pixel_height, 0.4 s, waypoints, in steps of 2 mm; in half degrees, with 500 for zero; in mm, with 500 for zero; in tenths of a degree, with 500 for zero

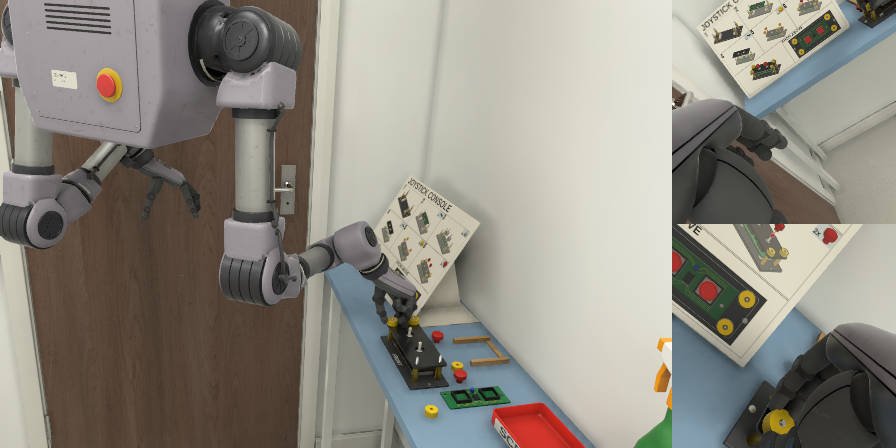R 162 621 1132, 0 100 -1, 95 0 32, 17, tips 16 31 124, 22 62 125, 5 64 125, -11 40 61, -27 38 55. L -373 465 1307, 0 100 0, -94 0 -34, 96, tips 15 12 123, 26 -105 124, 5 -106 125, -16 -106 122, -40 -102 103. Base. Camera 1484, 2 34 94, 100 -6 0

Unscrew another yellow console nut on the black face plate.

R391317432501399501485t501516495i499491497m500492497r500501496l500501497 L170212509500498500500 B500500500
